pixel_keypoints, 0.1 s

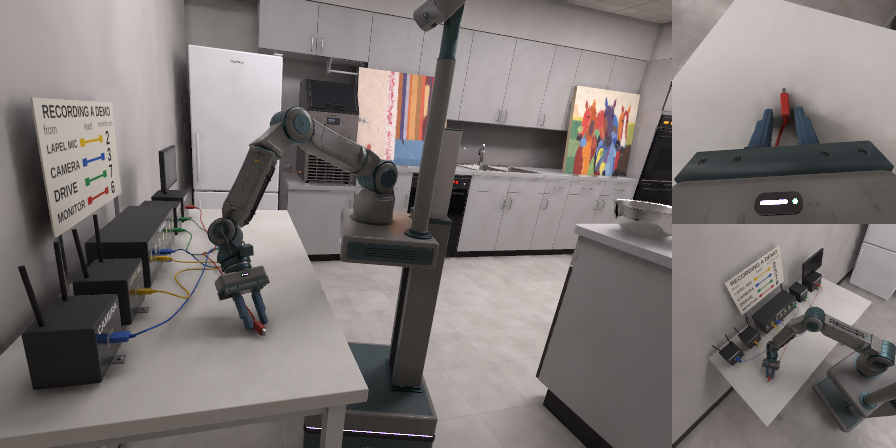R -182 222 777, 39 88 -27, -73 12 -67, 28. Base. Camera 470, 8 -95 -29

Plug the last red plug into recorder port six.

R403572499424641488416646512 B500500500
